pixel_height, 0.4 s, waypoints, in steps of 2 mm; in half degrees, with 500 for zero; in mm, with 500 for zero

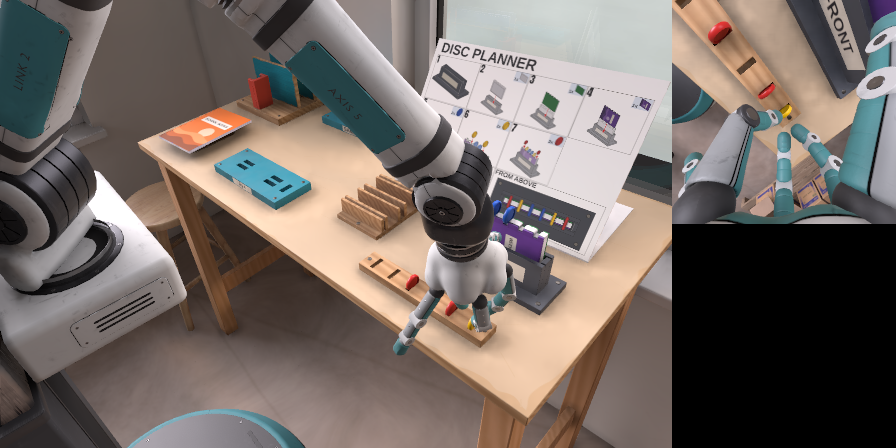R 140 532 465, 19 97 17, 68 -1 -74, 18, tips 0 -17 147, 112 -37 129, 10 14 147, -10 14 146, -112 -37 129. Camera 1395, -6 61 79, 99 10 0

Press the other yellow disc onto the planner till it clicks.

R473316419500500500489t500506500i500500500m497496500r502496500l500500500
